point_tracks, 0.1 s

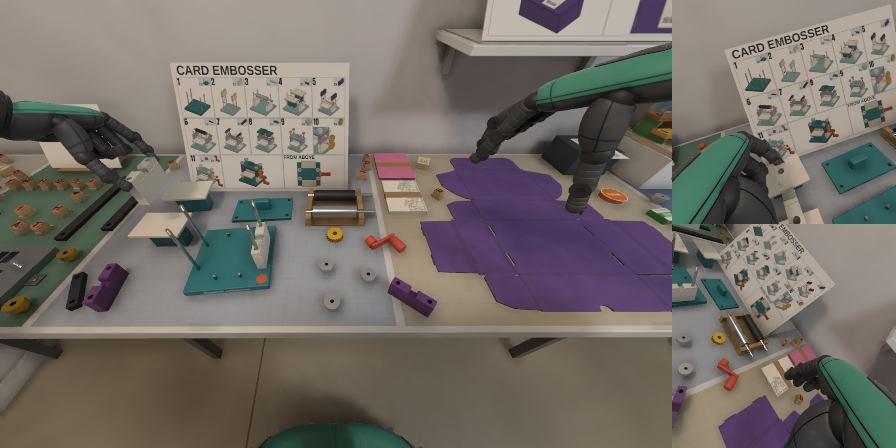R 227 -59 272, 0 69 72, -49 -63 60, 96, tips 15 -12 123, 21 106 124, 4 106 125, -13 107 122, -28 104 102. L -341 -96 386, 41 61 68, 5 73 -69, 48, tips 15 -4 124, 15 -89 126, 6 -45 63, -10 -42 56, -22 -42 51. Base. Head 0 32. Camera 385, 0 -69 -72
0: (609.4, 51.1, 0.185)
1: (576.1, 201.5, 0.237)
2: (480.1, 152.8, 0.307)
3: (0.015, -0.012, 0.123)
4: (0.021, 0.106, 0.124)
5: (0.004, 0.106, 0.125)
6: (-0.013, 0.107, 0.122)
7: (-0.028, 0.104, 0.102)
10: (47.3, 98.4, 0.305)
11: (124.8, 178.9, 0.363)
12: (146.9, 156.9, 0.409)
13: (0.015, -0.004, 0.124)
14: (0.015, -0.089, 0.126)
15: (0.006, -0.045, 0.063)
16: (-0.010, -0.042, 0.056)
17: (-0.022, -0.042, 0.051)
base: (0.000, 0.000, 0.000)
head: (-0.001, 0.553)

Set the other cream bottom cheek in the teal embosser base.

0: (609.7, 50.9, 0.185)
1: (576.2, 201.5, 0.237)
2: (480.1, 152.7, 0.307)
10: (34.2, 94.4, 0.267)
11: (127.2, 181.3, 0.330)
12: (145.4, 162.4, 0.366)
13: (0.016, -0.029, 0.123)
14: (0.017, -0.064, 0.124)
16: (-0.011, -0.043, 0.056)
17: (-0.021, -0.041, 0.052)
head: (0.001, 0.553)
